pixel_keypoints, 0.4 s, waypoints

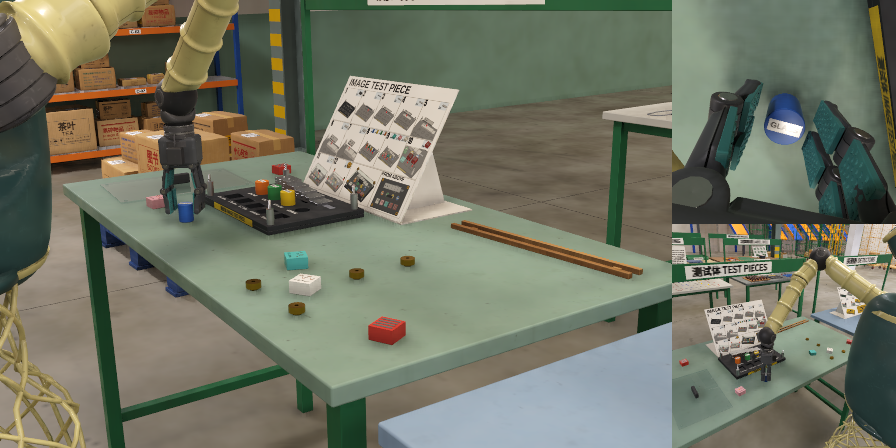R -325 -44 1753, 3 96 27, 99 0 -11, 48. Base. Camera 466, -3 -96 -27

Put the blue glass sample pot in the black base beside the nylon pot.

R345386500343468499356468502 B500500500
